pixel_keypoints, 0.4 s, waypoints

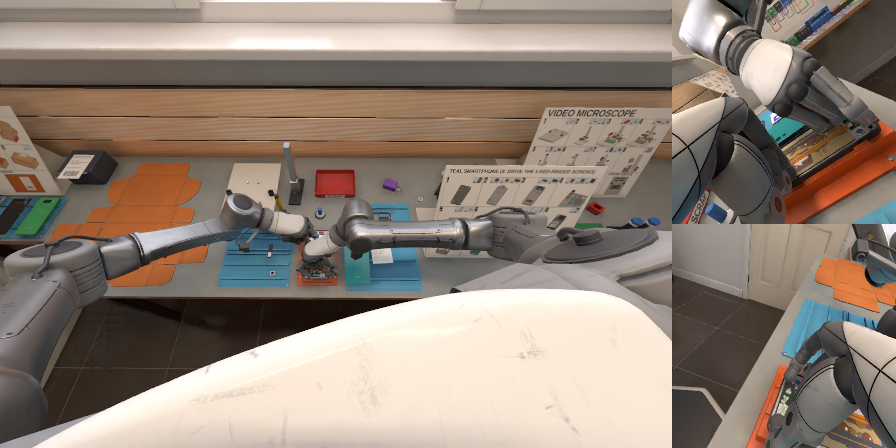R -53 155 733, 0 79 62, -100 0 1, 25, tips 15 22 123, 18 78 124, 7 48 68, -11 47 60. L -90 62 779, 32 48 82, -95 15 28, 0, tips 23 -48 87, 19 -51 134, 6 -47 80, -11 -44 71. Base. Head -18 60. Camera 744, 0 -50 -87

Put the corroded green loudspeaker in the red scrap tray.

R479531496486576497476576496t502506498i500495498m500500500r500500500 L454503510468530509474529509t500500500i499496501m500500500r500500500 E501500
